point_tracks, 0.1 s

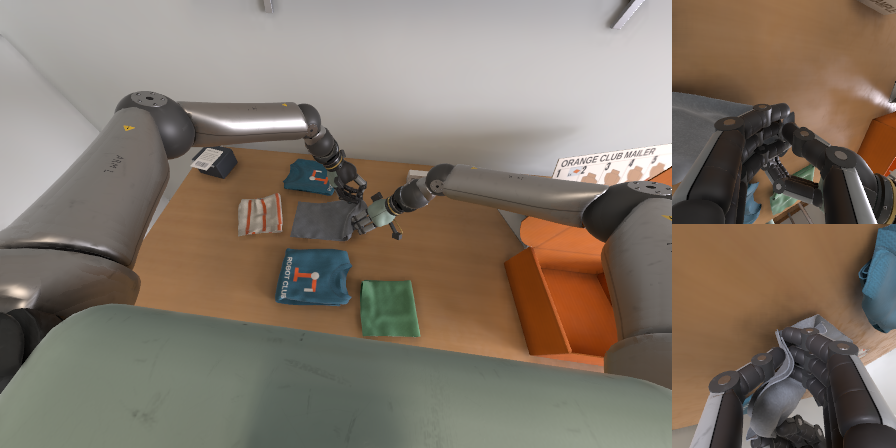R 84 -1 764, -54 33 78, -69 36 -63, 0, tips 0 -8 142, 23 7 145, 0 10 146, -23 7 145. L 71 -98 756, 50 52 70, 86 -18 -48, 1, tips 0 7 144, 23 -4 145, 0 -12 147, -23 -4 145. Base. Head 7 57. Camera 1513, 0 -54 -84
0: (384.5, 209.4, 0.671)
1: (361.4, 221.7, 0.770)
2: (357.8, 223.9, 0.758)
3: (0.000, -0.008, 0.142)
4: (0.023, 0.007, 0.145)
5: (0.000, 0.010, 0.146)
6: (-0.023, 0.007, 0.145)
10: (338.9, 169.8, 0.672)
11: (359.0, 193.3, 0.751)
12: (353.3, 194.8, 0.761)
13: (0.000, 0.007, 0.144)
14: (0.023, -0.004, 0.145)
15: (0.000, -0.012, 0.147)
16: (-0.023, -0.004, 0.145)
base: (0.000, 0.000, 0.000)
head: (0.129, 0.999)

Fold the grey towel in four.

0: (382.9, 209.1, 0.666)
1: (360.3, 221.6, 0.766)
2: (356.5, 223.6, 0.753)
3: (0.000, -0.004, 0.141)
5: (0.000, 0.005, 0.145)
10: (338.7, 169.5, 0.673)
11: (358.1, 193.3, 0.753)
12: (352.6, 194.7, 0.762)
13: (0.000, 0.001, 0.141)
14: (0.023, -0.003, 0.145)
15: (0.000, -0.005, 0.145)
16: (-0.023, -0.004, 0.144)
head: (0.130, 0.998)
